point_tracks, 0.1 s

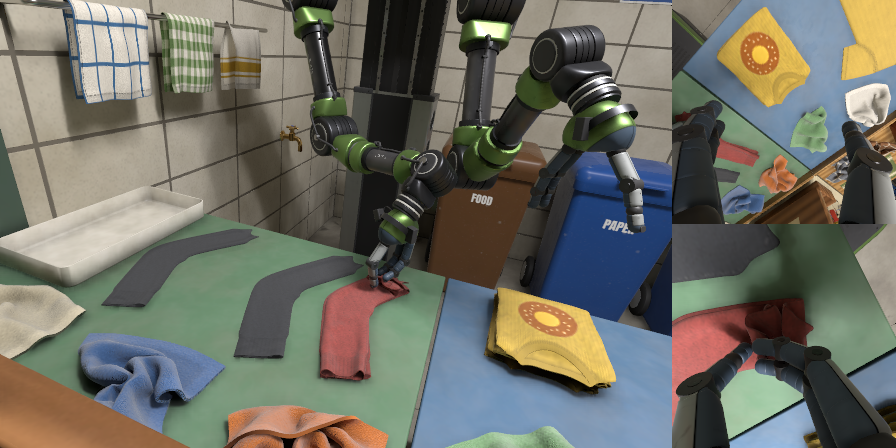R 118 112 821, -9 90 43, 84 -17 52, 5, tips 0 -44 147, 12 -22 132, -12 -23 131. L 370 -23 568, -1 96 28, 40 26 -88, 126, tips 0 75 145, 12 -74 147, -12 -74 147. Base. Camera 1273, 8 -90 -43
0: (398.3, 224.9, 0.770)
1: (385.2, 275.9, 0.814)
2: (393.9, 273.2, 0.827)
3: (0.000, -0.044, 0.147)
4: (0.012, -0.022, 0.132)
5: (-0.012, -0.023, 0.131)
10: (597.8, 125.4, 0.535)
11: (634.3, 220.4, 0.504)
12: (538.9, 198.0, 0.633)
13: (0.000, 0.075, 0.145)
14: (0.012, -0.074, 0.147)
15: (-0.012, -0.074, 0.147)
base: (0.000, 0.000, 0.000)

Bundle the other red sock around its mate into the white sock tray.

0: (398.4, 224.8, 0.770)
1: (384.3, 276.2, 0.813)
2: (394.9, 272.9, 0.829)
3: (0.000, -0.050, 0.145)
4: (0.012, -0.022, 0.131)
5: (-0.012, -0.024, 0.131)
10: (597.7, 125.4, 0.535)
11: (634.2, 220.4, 0.504)
12: (538.8, 198.0, 0.633)
